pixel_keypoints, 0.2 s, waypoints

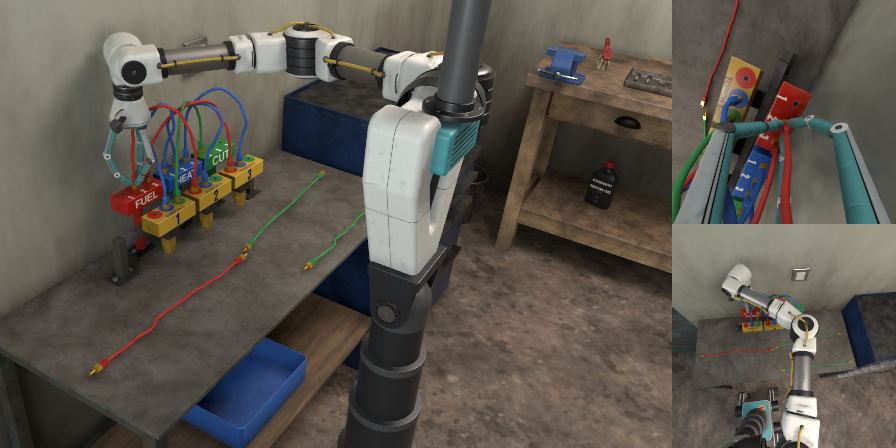R -451 -97 1484, -9 84 54, -82 -37 44, 7, tips 0 -6 197, 9 7 198, -10 6 198. Base. Camera 929, 8 -84 -53

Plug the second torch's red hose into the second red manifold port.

R296364501311445494290429507t500530486i460475476m541476476 B500500500
